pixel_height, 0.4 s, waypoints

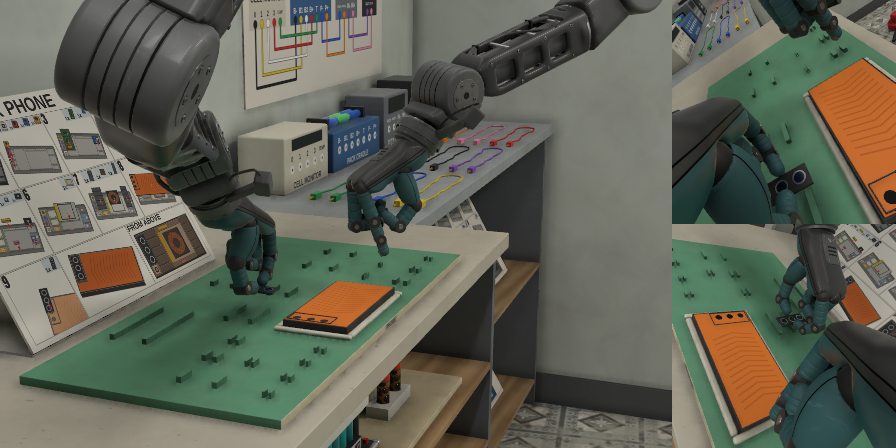R 58 347 1291, 4 99 -14, -95 0 -30, 0, tips 21 44 80, 17 47 124, 6 44 74, -10 40 67. L -99 385 1216, 5 100 0, -32 2 -95, 7, tips 18 -31 107, 18 -62 108, 6 -45 64, -10 -42 57. Base. Camera 419, 0 24 97, 100 1 0

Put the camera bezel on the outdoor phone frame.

R382245072500500500500t500500500i500501501m500500500r500500500 L304307034501504499493t500498498i500504498m500500500r500500500
